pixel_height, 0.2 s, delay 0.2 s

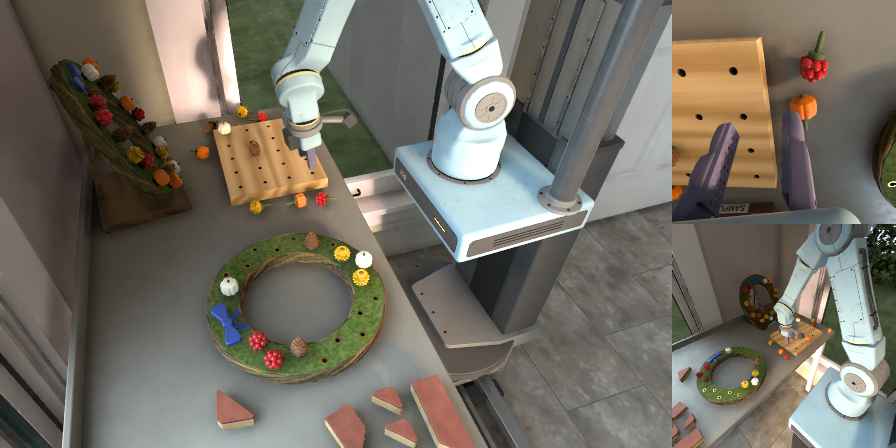R -51 622 837, 9 99 10, 46 5 -89, 36. Base. Camera 724, 0 69 72, 100 0 0

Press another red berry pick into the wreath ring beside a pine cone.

R292134099492508516500 B500500500
